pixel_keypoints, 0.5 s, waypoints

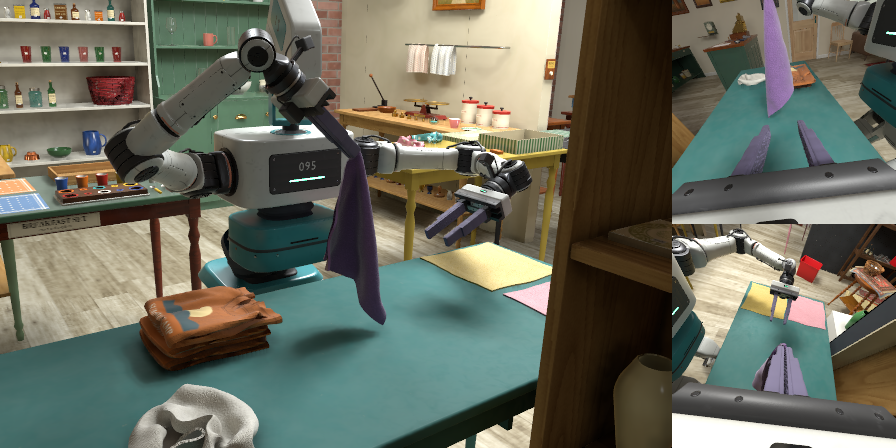R 28 -143 1184, 63 59 50, 55 11 -82, 2. L 231 26 1380, -76 54 -36, -56 -25 79, 50. Base. Camera 1350, 2 -96 -29

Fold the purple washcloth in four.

R473323500511387498516388502 L638473500 B500500500
